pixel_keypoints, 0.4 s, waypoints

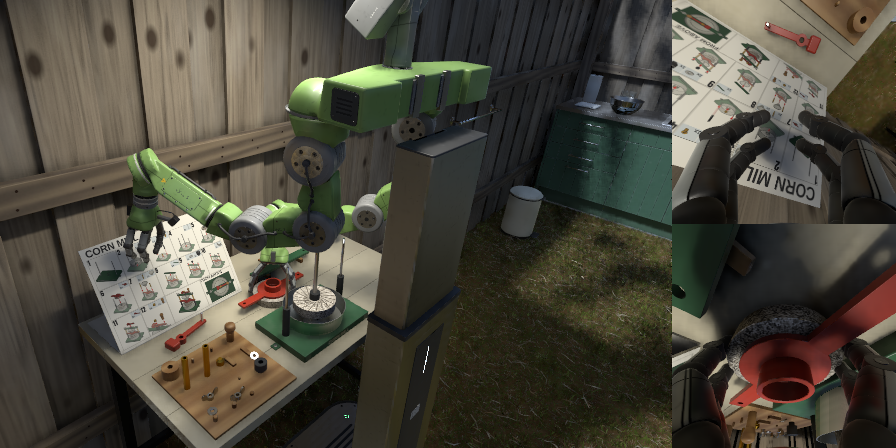R -210 216 1551, -8 99 13, 100 7 2, 108, tips 19 -61 147, 18 62 146, -18 68 147, -18 -69 147. L -518 76 1266, -21 86 47, -19 44 -88, 30, tips 19 23 147, 18 -23 147, -18 -23 147, -18 23 146. Base. Camera 932, 7 -89 -46

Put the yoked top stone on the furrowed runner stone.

R438541499420592499452595498t500530502i500450496m500448499r500552501 L310483500303548497315533503t500500500i500500500m500500500r500500500 B500500500
